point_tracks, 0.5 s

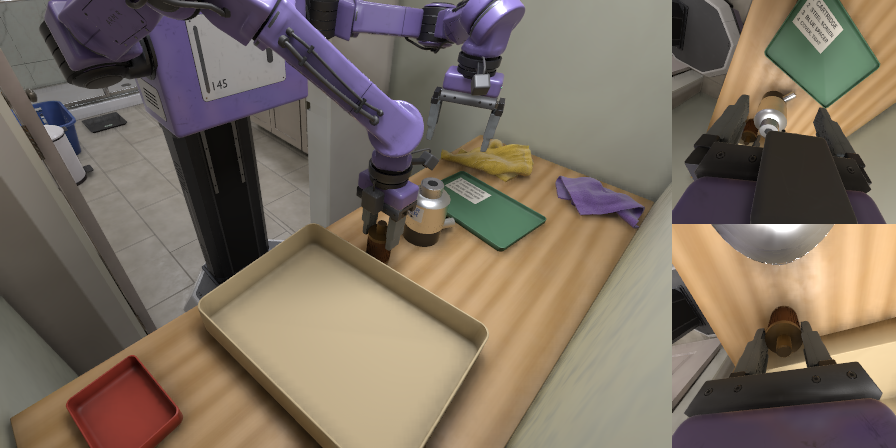R 84 18 663, -2 76 65, 68 49 -55, 47. L 238 -169 692, -3 75 66, 91 29 -29, 94. Camera 511, 2 -75 -66
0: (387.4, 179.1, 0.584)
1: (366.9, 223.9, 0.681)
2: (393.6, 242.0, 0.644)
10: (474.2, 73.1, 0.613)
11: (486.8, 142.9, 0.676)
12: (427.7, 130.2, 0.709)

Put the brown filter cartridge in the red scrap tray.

0: (389.3, 165.5, 0.566)
1: (370.2, 214.6, 0.661)
2: (392.7, 230.4, 0.629)
10: (474.0, 72.9, 0.613)
11: (486.6, 142.8, 0.675)
12: (427.5, 130.1, 0.709)
